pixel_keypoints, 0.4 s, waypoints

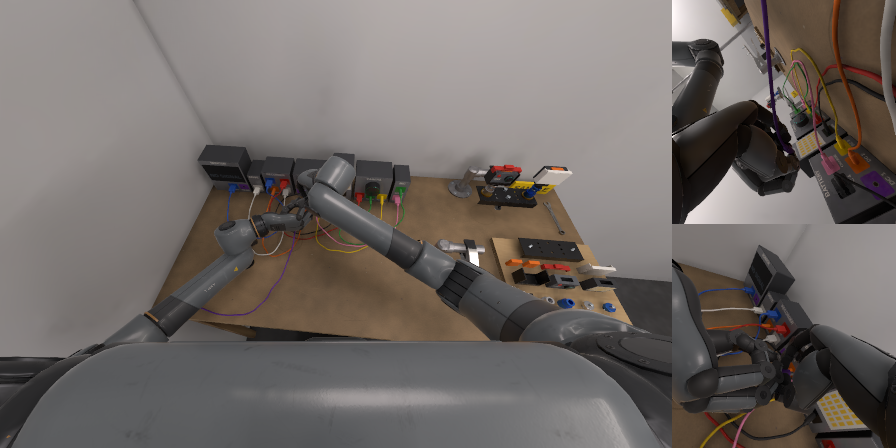R -84 -78 703, -6 50 87, -57 -73 38, 0, tips 17 35 107, 25 54 109, 6 45 63, -14 43 56. L -98 -63 685, 40 -74 55, -92 -34 21, 15, tips 20 -27 124, 25 -68 124, 6 -49 119, -12 -33 68. Base. Head 0 58. Camera 1483, 0 -53 -85

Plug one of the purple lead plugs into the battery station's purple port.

R470422499t503511495i499489493m500500501r500500500 L448511504463465503473470503t500500500i500500500m500500499r500500500 B500500500
